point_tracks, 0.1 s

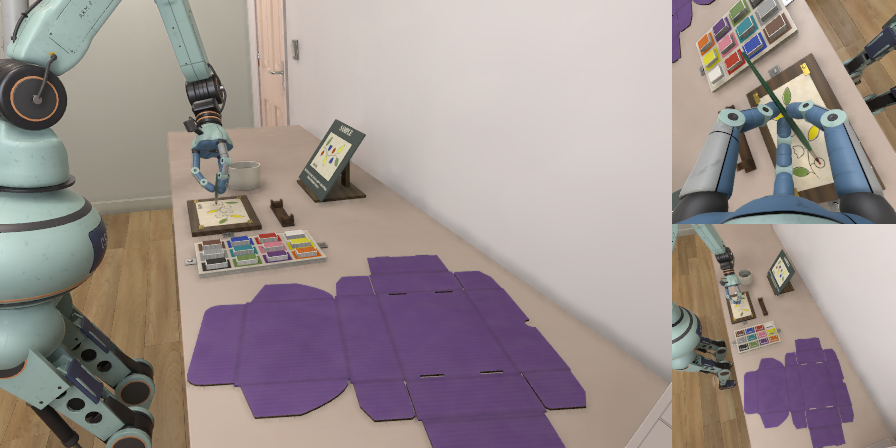R -268 -86 1185, 20 93 -32, -65 36 66, 10, tips 0 -13 146, 10 6 145, -11 7 146. Base. Camera 418, 0 -94 -35
0: (210.2, 138.5, 1.223)
1: (219.9, 182.2, 1.175)
2: (213.4, 187.6, 1.194)
3: (0.000, -0.013, 0.146)
4: (0.010, 0.006, 0.145)
5: (-0.011, 0.007, 0.146)
base: (0.000, 0.000, 0.000)

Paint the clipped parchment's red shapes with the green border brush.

0: (210.1, 138.5, 1.222)
1: (218.8, 183.2, 1.177)
2: (214.3, 186.8, 1.190)
3: (0.000, -0.012, 0.146)
4: (0.006, 0.003, 0.143)
5: (-0.009, 0.007, 0.146)
